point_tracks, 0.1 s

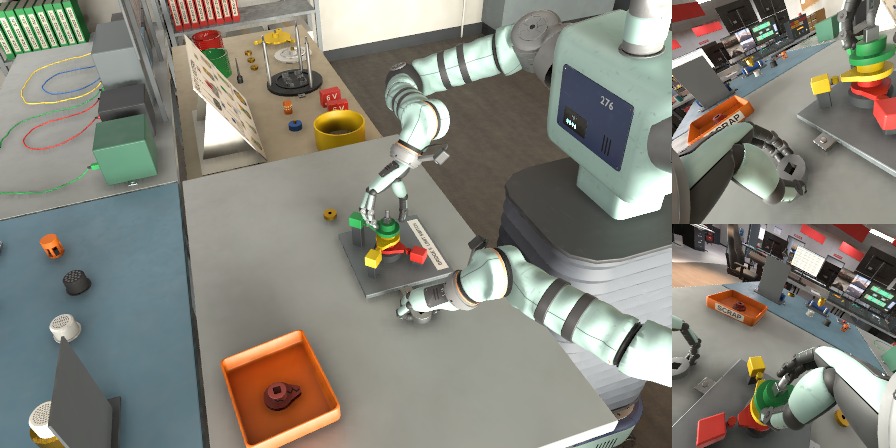R 102 -8 1006, 15 92 35, -97 20 -12, 42, tips 12 12 105, 20 66 105, 5 67 105. L 154 159 936, 3 48 88, 99 -13 3, 31, tips 13 -16 104, 20 -59 106, 5 -60 105. Base. Camera 754, -7 -76 -65
0: (379.8, 159.7, 0.964)
1: (402.1, 215.7, 1.010)
2: (371.8, 222.1, 1.003)
3: (0.012, 0.012, 0.105)
4: (0.020, 0.066, 0.105)
5: (0.005, 0.067, 0.105)
10: (427.9, 285.6, 0.830)
11: (433.5, 308.3, 0.936)
12: (405.9, 311.9, 0.935)
13: (0.013, -0.016, 0.104)
14: (0.020, -0.059, 0.106)
15: (0.005, -0.060, 0.105)
base: (0.000, 0.000, 0.000)

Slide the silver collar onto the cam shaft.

0: (379.8, 153.2, 0.955)
1: (402.3, 210.0, 1.001)
2: (371.6, 216.4, 0.993)
3: (0.013, 0.012, 0.105)
10: (428.1, 284.1, 0.828)
11: (429.7, 307.5, 0.934)
12: (410.1, 310.1, 0.933)
13: (0.014, -0.029, 0.102)
14: (0.019, -0.052, 0.104)
15: (0.005, -0.054, 0.104)
